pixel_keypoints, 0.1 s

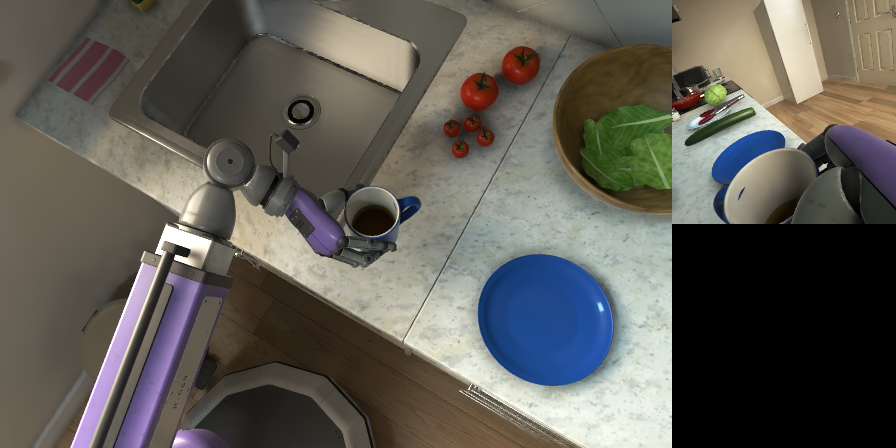R 62 -3 772, 87 -8 49, 28 90 -33, 72, tips 15 0 123, 21 90 123, 4 84 123, -13 85 120, -28 84 106. Camera 858, -13 -31 -94

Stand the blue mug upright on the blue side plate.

R460483506516430509539492515t503544491i500479501m501485497r500494500l500500500
